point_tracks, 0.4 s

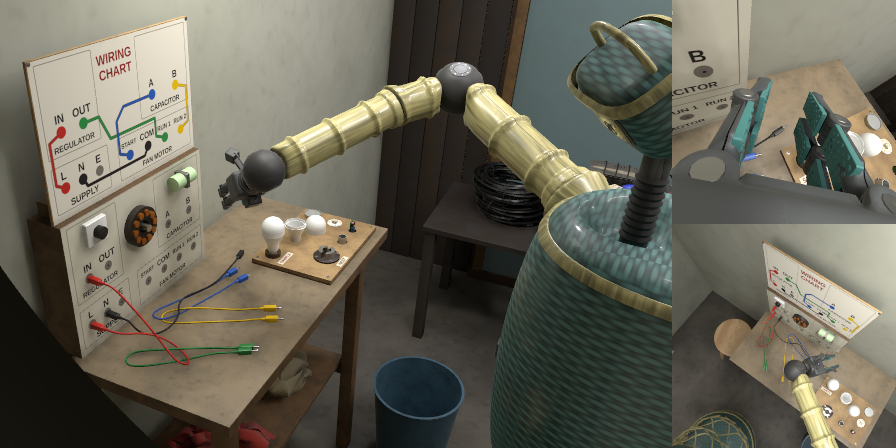R -238 -67 1569, -40 18 90, 87 -23 43, 36. Camera 907, 5 -88 -48
0: (247.9, 182.6, 1.461)
1: (222.3, 197.1, 1.557)
2: (244.7, 192.1, 1.581)

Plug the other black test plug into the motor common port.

0: (256.6, 167.0, 1.489)
1: (234.3, 182.3, 1.590)
2: (257.0, 179.2, 1.610)
